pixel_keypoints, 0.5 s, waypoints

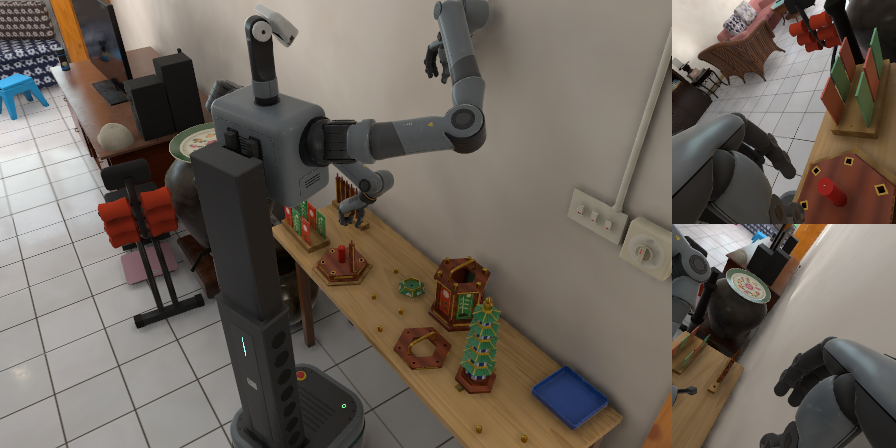R 297 -431 1565, 5 80 59, -44 -52 74, 38, tips 17 20 123, 26 74 125, 6 74 124, -13 40 67. L 53 0 1899, 5 80 60, 99 5 -14, 12, tips 17 -26 123, 25 -66 125, 6 -44 74, -13 -41 66. Base. Camera 1345, -4 -80 -59

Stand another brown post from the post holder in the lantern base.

R603215500608283498594272502t500500500i500500500m500499500r500500500 L514442522518482525511486516t500501500i500500500m500500500r500500500 B500500500
